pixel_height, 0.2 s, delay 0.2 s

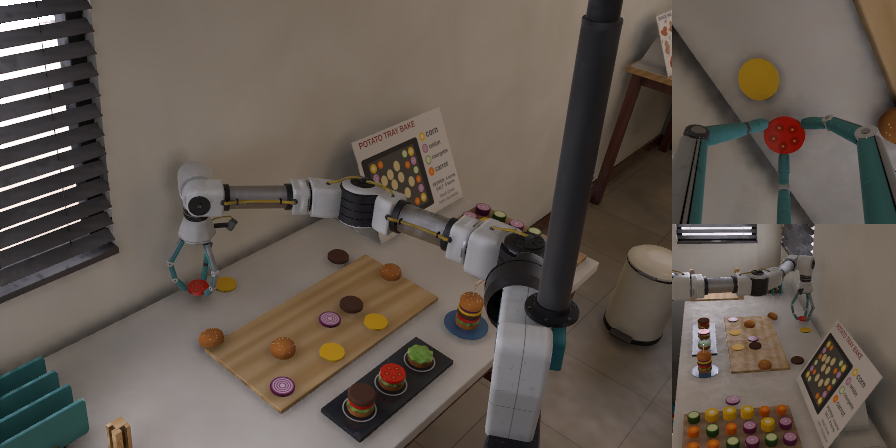R -240 1074 1341, 0 100 0, -23 0 -97, 50, tips 0 -30 199, 27 16 199, -28 16 199. Base. Camera 1113, 5 54 84, 100 -9 0

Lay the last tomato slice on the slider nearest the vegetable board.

R199283039500500500485t500503500i496498499m504498499 B418457500
